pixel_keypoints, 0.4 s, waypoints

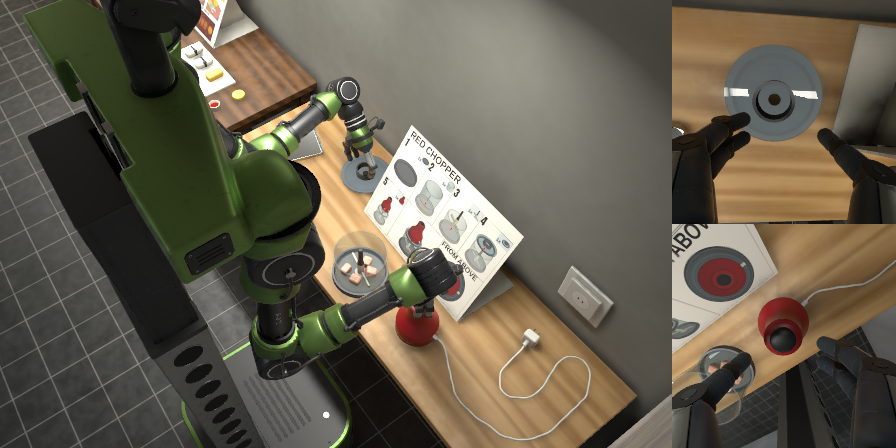R 191 164 1402, 4 57 82, 7 81 -58, 71, tips 0 -45 146, 12 44 147, -12 44 147. L 74 -171 1751, 9 59 80, 53 66 -54, 73, tips 0 46 146, 12 -44 147, -12 -44 146. Base. Camera 2217, -4 -57 -82

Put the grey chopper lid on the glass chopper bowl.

R585565500578577501584633498t500500500i500500500m500500500 L531359509541419510521387509t500500500i500501500m500499500 B500500500
